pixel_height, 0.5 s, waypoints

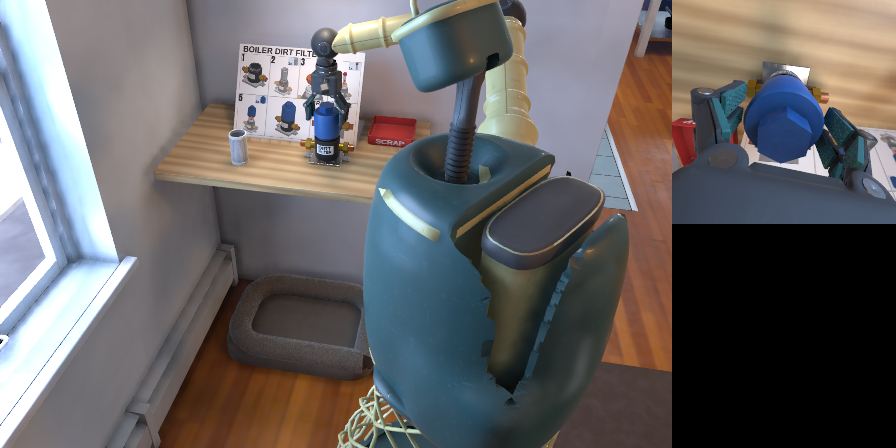R -25 845 1654, 0 100 -1, -93 0 36, 95. Base. Camera 987, 0 60 80, 100 0 0

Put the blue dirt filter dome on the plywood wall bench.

R326118137500544500460 B500500500
